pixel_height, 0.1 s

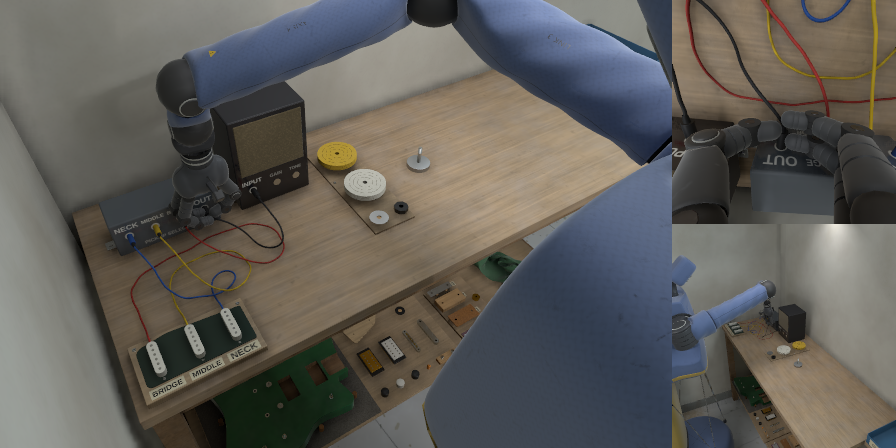R -278 773 787, -8 99 12, -84 0 -54, 1, tips 0 -14 159, 15 6 160, -15 12 161. Base. Camera 821, 0 71 70, 100 0 0

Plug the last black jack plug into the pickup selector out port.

R208216050500500500507t500497499i500510500m500504499 B500500500
